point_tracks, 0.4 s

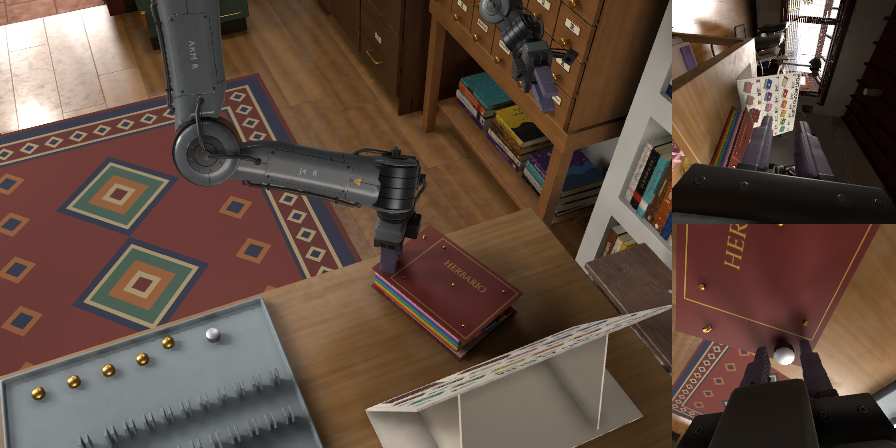R 104 62 1308, 2 68 73, -30 70 -65, 38. L 422 -249 1386, 9 78 -62, -11 -61 -79, 29. Base. Camera 1081, -2 -68 -73
0: (393.6, 211.4, 1.221)
1: (394.5, 244.8, 1.327)
2: (386.8, 267.4, 1.290)
10: (531.6, 59.1, 1.460)
11: (549.1, 88.4, 1.367)
12: (545.9, 106.7, 1.405)
base: (0.000, 0.000, 0.000)

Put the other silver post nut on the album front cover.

0: (385.2, 206.6, 1.203)
1: (385.6, 240.5, 1.310)
2: (380.1, 263.8, 1.272)
10: (531.6, 59.2, 1.460)
11: (549.1, 88.4, 1.367)
12: (545.9, 106.7, 1.405)
